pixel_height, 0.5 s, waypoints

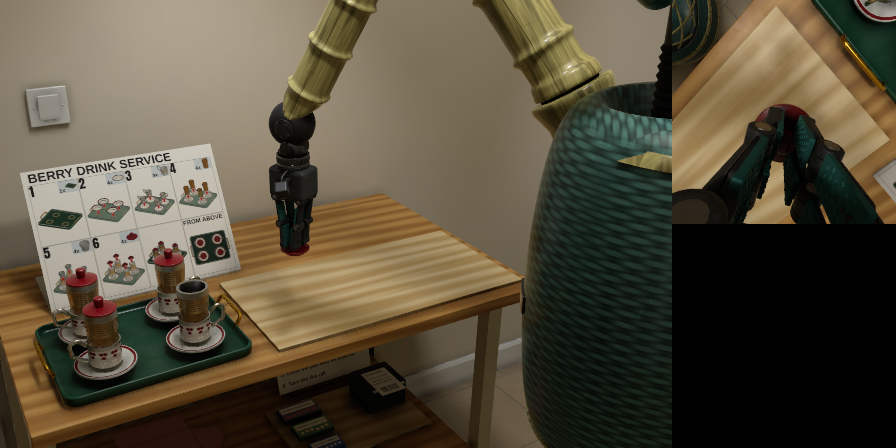R -81 631 1411, 0 100 1, -85 0 52, 12. Base. Camera 809, 0 39 92, 100 0 0

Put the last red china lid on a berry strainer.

R210247202500500501496 B500500500
